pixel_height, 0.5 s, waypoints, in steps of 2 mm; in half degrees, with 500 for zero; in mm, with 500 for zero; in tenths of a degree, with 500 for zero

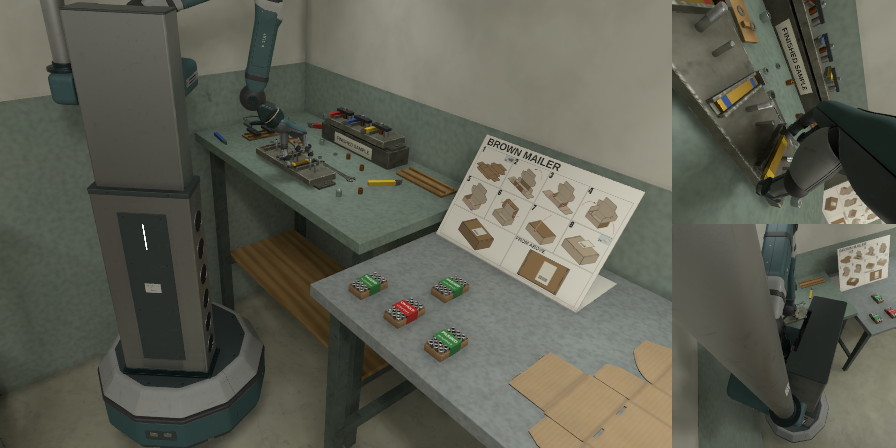R -85 629 1489, 27 90 -34, 79 0 62, 43, tips 15 7 125, 15 87 126, 6 44 63. Base. Camera 1536, 2 50 87, 100 -4 0

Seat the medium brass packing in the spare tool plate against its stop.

R299161451500500500485t501514500i501486500m500500501
